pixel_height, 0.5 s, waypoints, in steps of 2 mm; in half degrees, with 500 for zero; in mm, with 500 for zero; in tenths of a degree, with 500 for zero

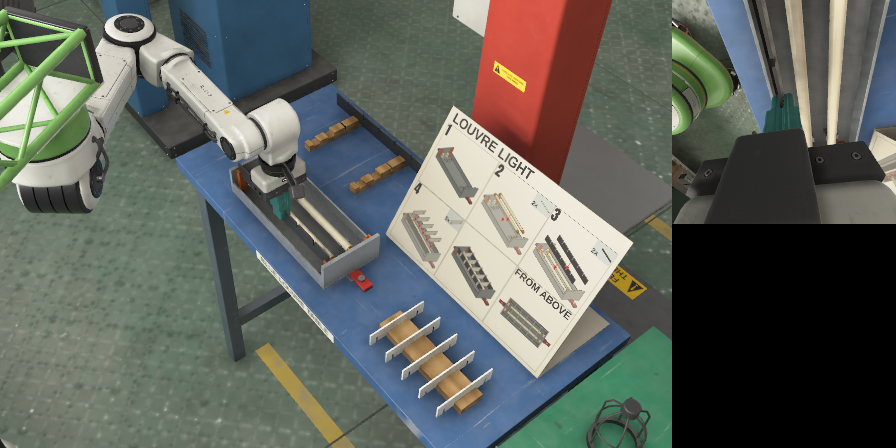R -114 1171 1077, 0 100 0, 80 0 60, 2. Base. Camera 2061, 0 75 66, 100 1 0

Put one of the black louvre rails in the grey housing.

R281212440500500500520 B500500500
